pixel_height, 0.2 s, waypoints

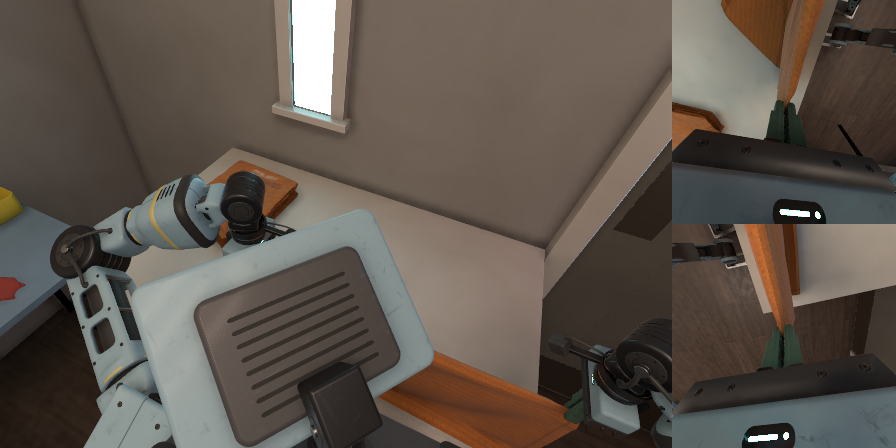R 427 620 209, -1 100 0, 41 0 91, 4. L -138 622 476, -1 100 -1, -41 -1 -91, 3. Base. Camera 887, 4 70 71, 100 -5 0

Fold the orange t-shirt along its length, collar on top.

R572412266500500500497 L254272264500500500497 B500500500
